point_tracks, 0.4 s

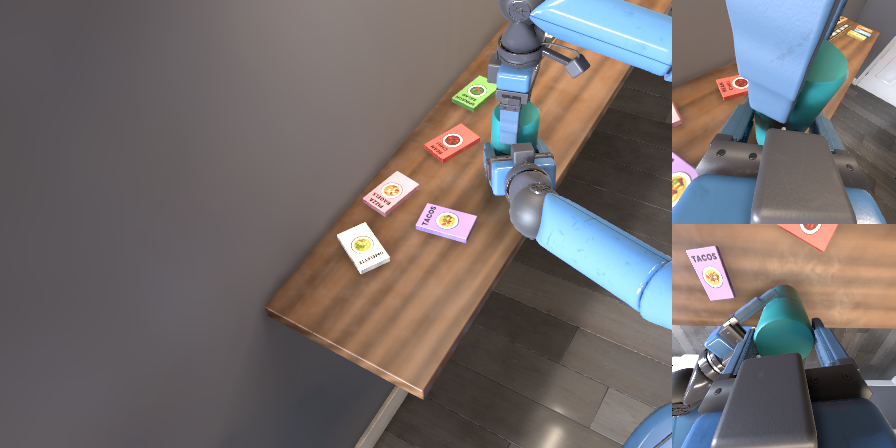R 295 -172 1121, 13 66 74, 38 -72 57, 76. L 304 -127 1168, 8 -49 87, 99 -6 -13, 75. Base. Camera 903, -13 -66 -74
0: (519.3, 57.7, 1.032)
1: (507.1, 137.8, 1.093)
2: (520.7, 100.7, 1.148)
10: (523.7, 179.2, 1.064)
11: (540.8, 147.0, 1.162)
12: (484.2, 151.3, 1.174)
base: (0.000, 0.000, 0.000)

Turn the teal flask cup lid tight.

0: (519.5, 58.5, 1.031)
1: (490.0, 125.9, 1.118)
2: (538.6, 113.0, 1.123)
10: (523.6, 178.4, 1.063)
11: (536.4, 146.8, 1.163)
12: (488.2, 150.4, 1.173)
